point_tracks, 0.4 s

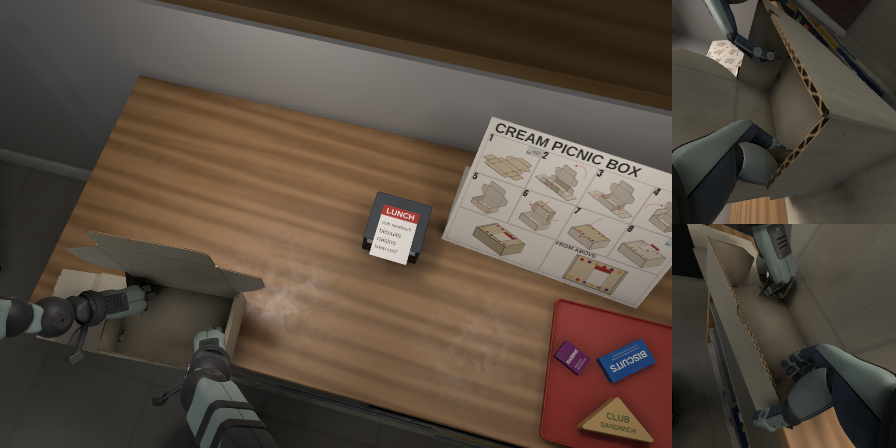R -241 262 1019, -6 57 82, -21 -81 55, 64, tips 13 1 105, 18 79 106, 4 75 105, -10 74 101. L -399 162 1094, -6 5 100, -98 20 -6, 0, tips 11 -30 105, 18 -40 105, 4 -43 103, -10 -43 101. Base. Camera 1952, 0 -37 -93
0: (199.4, 335.1, 0.922)
1: (210.6, 381.8, 0.996)
2: (207.0, 340.1, 1.043)
3: (0.013, 0.001, 0.105)
4: (0.018, 0.079, 0.106)
5: (0.004, 0.075, 0.105)
6: (-0.010, 0.074, 0.101)
10: (120.1, 308.0, 0.974)
11: (135.4, 302.9, 1.093)
12: (145.2, 300.8, 1.095)
13: (0.011, -0.030, 0.105)
14: (0.018, -0.040, 0.105)
15: (0.004, -0.043, 0.103)
16: (-0.010, -0.043, 0.101)
base: (0.000, 0.000, 0.000)

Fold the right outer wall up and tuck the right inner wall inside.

0: (200.8, 335.1, 0.924)
1: (217.6, 380.5, 1.000)
2: (207.9, 341.3, 1.044)
3: (0.013, 0.002, 0.105)
5: (0.003, 0.076, 0.105)
6: (-0.011, 0.074, 0.102)
10: (121.7, 309.3, 0.989)
11: (135.9, 305.2, 1.108)
12: (145.6, 303.2, 1.110)
13: (0.014, -0.046, 0.099)
14: (0.017, -0.033, 0.102)
